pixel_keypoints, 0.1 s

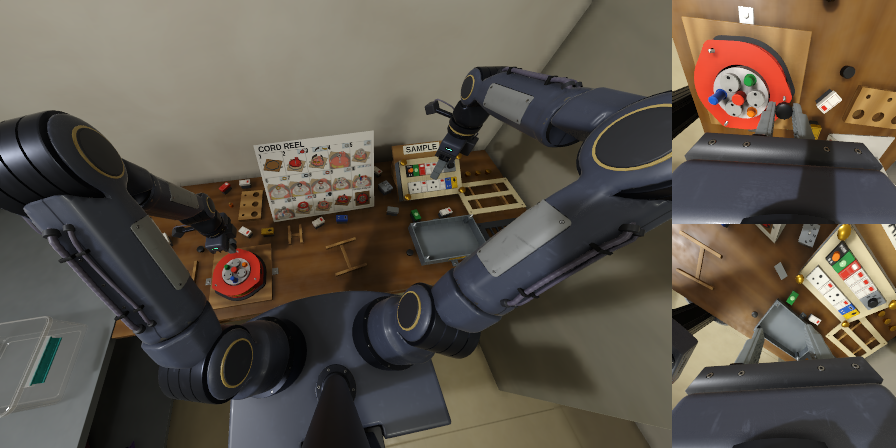R 297 -161 639, 0 50 87, 58 -70 40, 58. L -346 73 744, 0 49 87, -17 -86 49, 23. Base. Camera 1589, 0 -50 -87

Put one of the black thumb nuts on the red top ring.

R623361500 L380507506396526501396538509 B500500500
